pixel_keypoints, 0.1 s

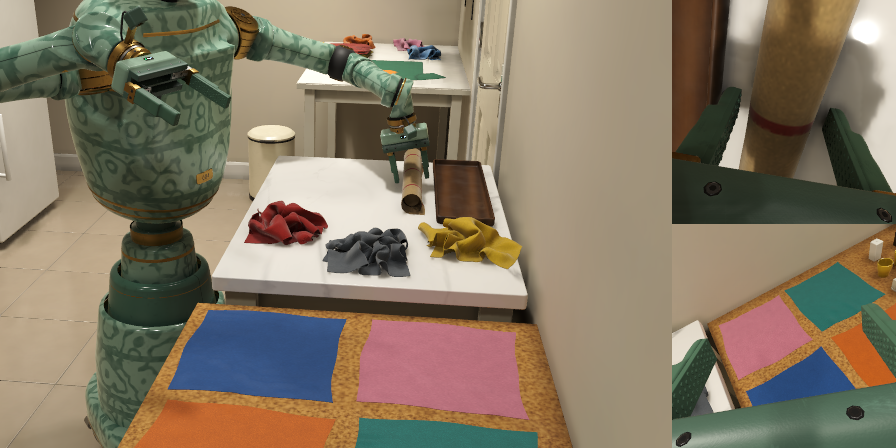R -206 -174 1138, 80 53 -27, -49 33 -81, 110. L 186 -119 1873, 20 91 37, -98 15 16, 63. Base. Camera 1461, 2 -92 -38

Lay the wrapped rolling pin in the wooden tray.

R303267500 L566357500566428498583423502 B500500500
